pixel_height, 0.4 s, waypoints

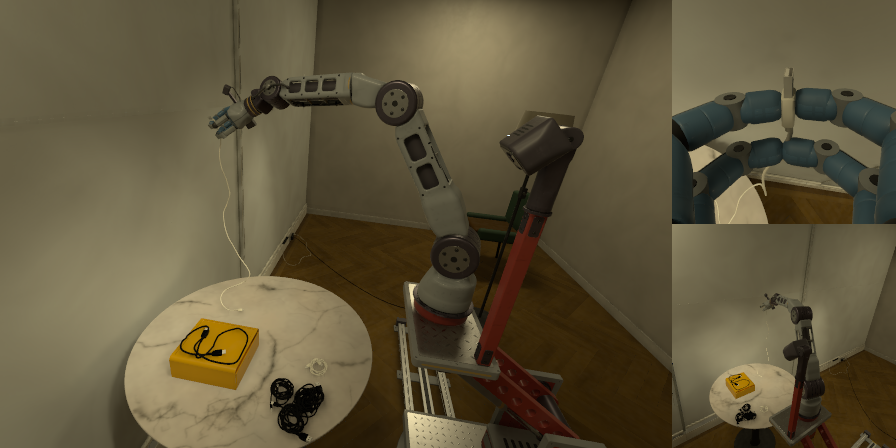R -387 161 1081, -84 51 20, 1 -35 94, 3, tips 18 -6 129, 18 12 130, -18 5 132, -18 -8 132. Base. Camera 835, 4 39 92, 100 -9 0

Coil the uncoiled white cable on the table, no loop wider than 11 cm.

R239159560507514489497t500505498i500490494m500485490r500516490 B500500500
